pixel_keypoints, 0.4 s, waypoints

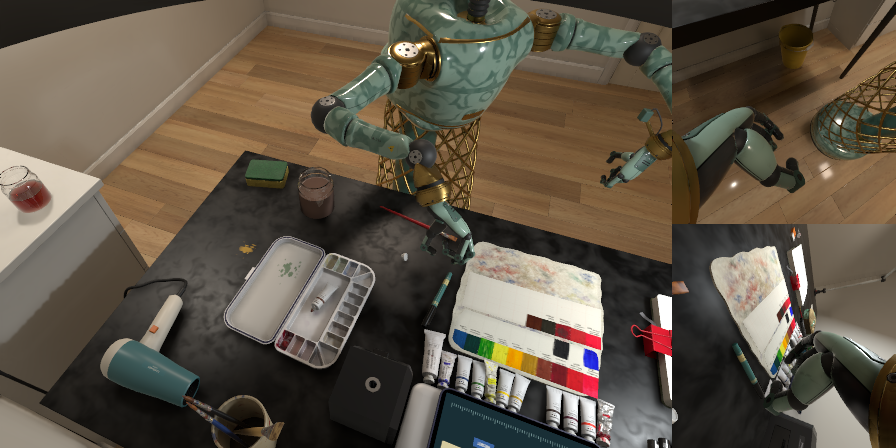R 198 69 786, -23 90 37, 86 37 -36, 17, tips 14 18 90, 14 60 91, 6 36 63. L 681 -137 1067, -24 -6 97, 36 -93 4, 19, tips 14 -17 91, 14 -60 91, 5 -36 63. Camera 1475, -2 -64 -77

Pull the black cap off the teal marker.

R635493517603573509619584512t501503500i501497500m500500500 L810413500766409500762427501t500500500i500502499m500500500
